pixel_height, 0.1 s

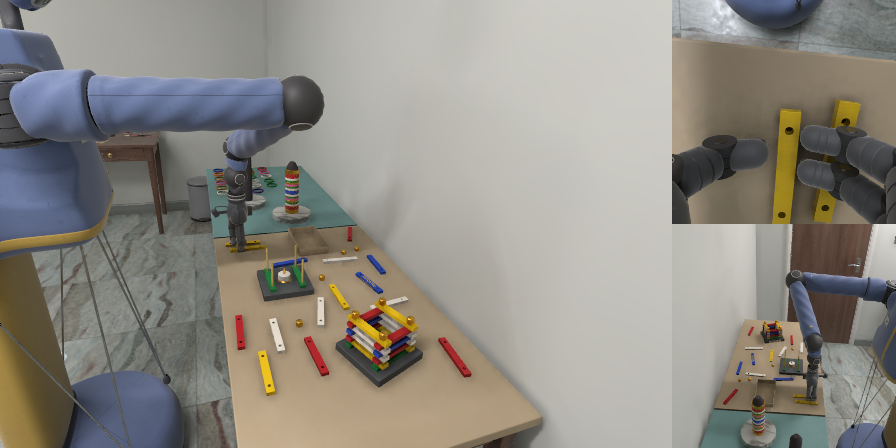R -315 628 1202, 0 100 0, -36 0 93, 23, tips 0 -24 159, 15 22 160, -15 22 160. Base. Camera 644, 2 40 92, 100 -5 0

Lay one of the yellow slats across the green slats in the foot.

R238249008500500500499t500500500i500500500m500500500 B500500500
